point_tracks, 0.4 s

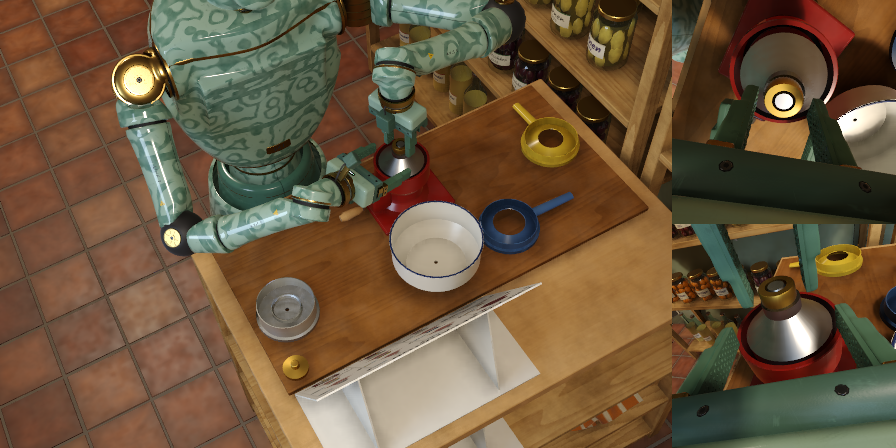R 104 -125 1782, 72 -42 55, 68 55 -48, 88. L 127 -161 1772, 10 58 81, 72 52 -46, 46. Base. Camera 1533, -8 -58 -81
0: (343.7, 184.2, 1.716)
1: (367.8, 147.0, 1.807)
2: (405.8, 174.9, 1.756)
10: (396.0, 100.9, 1.675)
11: (411.0, 150.3, 1.757)
12: (386.3, 134.8, 1.787)
base: (0.000, 0.000, 0.000)

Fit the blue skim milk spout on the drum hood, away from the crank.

0: (320.6, 195.1, 1.695)
1: (352.6, 155.8, 1.777)
2: (386.2, 189.7, 1.726)
10: (396.7, 95.8, 1.663)
11: (411.8, 145.8, 1.745)
12: (386.7, 130.4, 1.775)
